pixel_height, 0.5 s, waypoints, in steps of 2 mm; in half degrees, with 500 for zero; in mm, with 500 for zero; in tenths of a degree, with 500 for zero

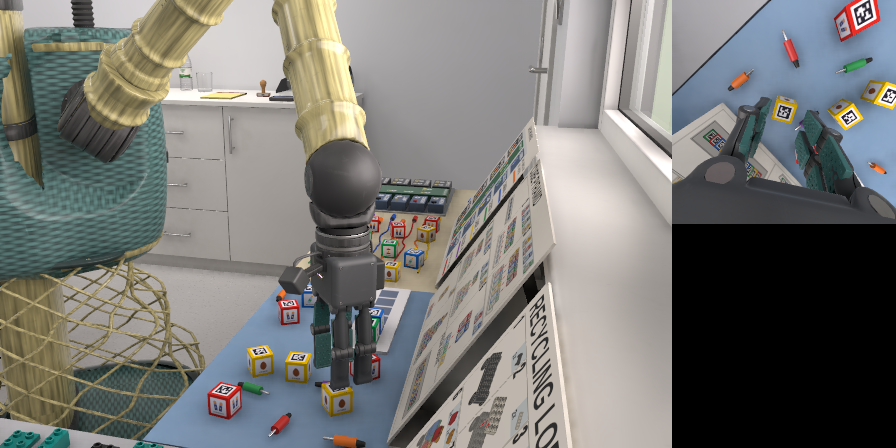R 7 404 737, 0 100 -1, -38 0 92, 44. Base. Camera 1168, 0 29 96, 100 0 0

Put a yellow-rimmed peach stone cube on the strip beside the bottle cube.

R343382367500499500500 B500500500
